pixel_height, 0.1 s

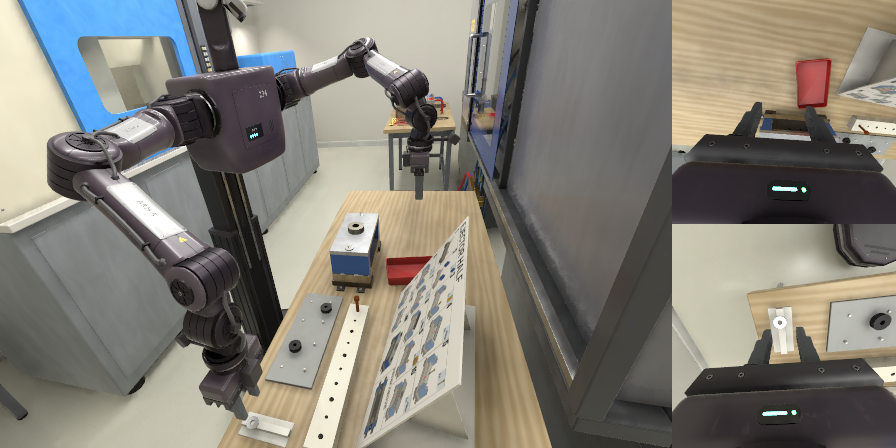R -223 550 347, 0 100 1, 28 -1 96, 34. L 203 385 846, 0 100 0, -24 0 -97, 62. Base. Camera 624, -5 49 87, 99 10 0

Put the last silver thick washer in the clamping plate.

R247408058500500500500 L418189238 B500500500
